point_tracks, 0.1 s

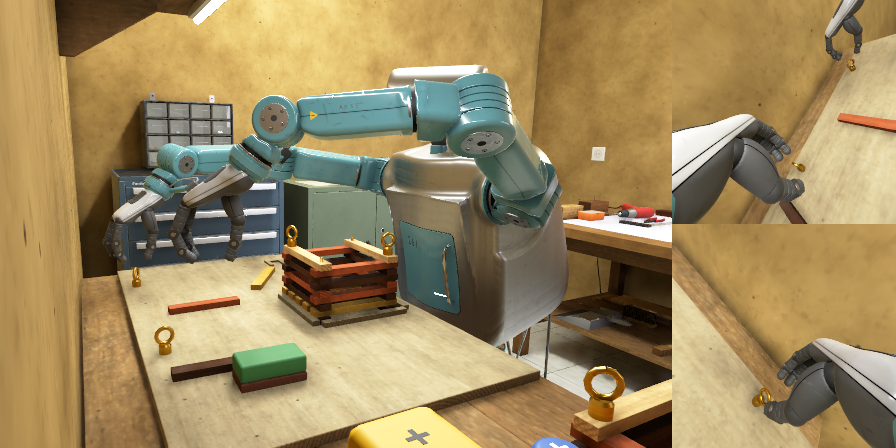R -426 65 1045, -2 98 18, -80 9 -59, 36, tips 15 22 124, 21 72 125, 4 72 125. L -188 43 749, -2 98 18, 100 1 6, 39, tips 15 -20 124, 21 -74 125, 4 -74 125. Base. Camera 338, 1 -98 -18
0: (130.7, 197.4, 1.024)
1: (147.4, 252.1, 1.061)
2: (120.0, 255.5, 1.028)
3: (0.015, 0.022, 0.124)
4: (0.021, 0.072, 0.125)
5: (0.004, 0.072, 0.125)
10: (208.4, 172.2, 0.727)
11: (230.6, 251.5, 0.750)
12: (190.8, 251.4, 0.747)
13: (0.015, -0.020, 0.124)
14: (0.021, -0.074, 0.125)
15: (0.004, -0.074, 0.125)
base: (0.000, 0.000, 0.000)

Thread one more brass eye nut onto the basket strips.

0: (130.8, 197.4, 1.024)
1: (147.5, 252.1, 1.061)
2: (120.1, 255.5, 1.028)
3: (0.016, 0.022, 0.124)
5: (0.004, 0.073, 0.125)
10: (182.6, 188.6, 0.713)
11: (205.9, 268.7, 0.738)
12: (164.6, 269.3, 0.731)
